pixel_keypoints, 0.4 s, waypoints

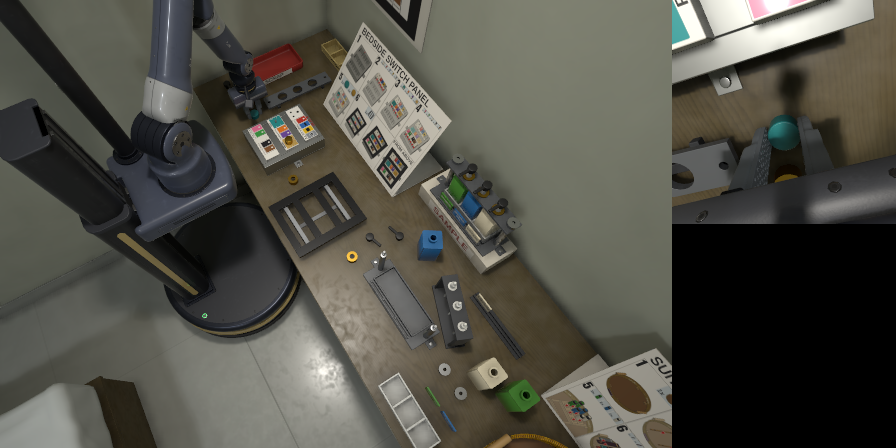R -275 -373 1389, 2 41 91, -86 48 -19, 29. Base. Camera 1122, -3 -41 -91

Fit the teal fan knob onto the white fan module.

R408280465419318466413322470
